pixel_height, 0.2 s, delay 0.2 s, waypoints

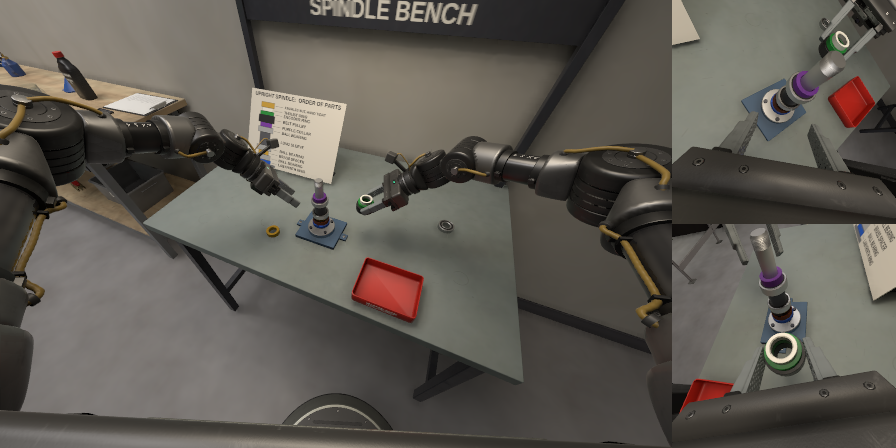R 89 480 517, -76 64 9, 13 0 99, 52. L -128 467 532, 66 75 4, 32 -24 -91, 70. Camera 623, 0 74 67, 100 0 0

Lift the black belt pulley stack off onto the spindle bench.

R370216094500500500490 L299193170524525487500
